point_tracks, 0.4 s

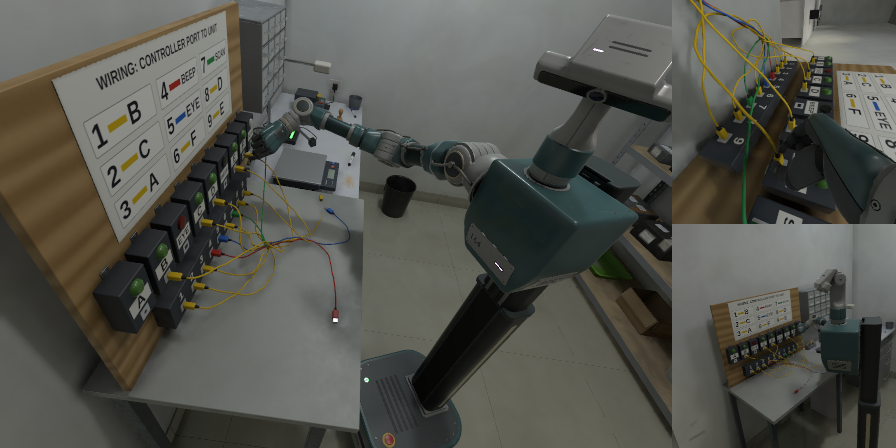R -277 -230 1066, -86 34 37, -7 64 -76, 8, tips 18 31 123, 16 62 125, 7 45 63, -10 43 56, -22 42 51. Base. Camera 1562, 15 -75 -65
0: (280.8, 138.1, 1.022)
1: (253.2, 152.1, 1.077)
2: (250.9, 156.0, 1.056)
3: (0.018, 0.031, 0.123)
4: (0.016, 0.062, 0.125)
5: (0.007, 0.045, 0.063)
6: (-0.010, 0.043, 0.056)
7: (-0.022, 0.042, 0.051)
base: (0.000, 0.000, 0.000)

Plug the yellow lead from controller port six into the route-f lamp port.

0: (285.7, 141.4, 1.029)
1: (256.6, 153.2, 1.080)
2: (254.4, 157.2, 1.059)
3: (0.016, 0.031, 0.124)
4: (0.015, 0.063, 0.126)
5: (0.006, 0.043, 0.072)
6: (-0.010, 0.041, 0.060)
7: (-0.021, 0.038, 0.056)
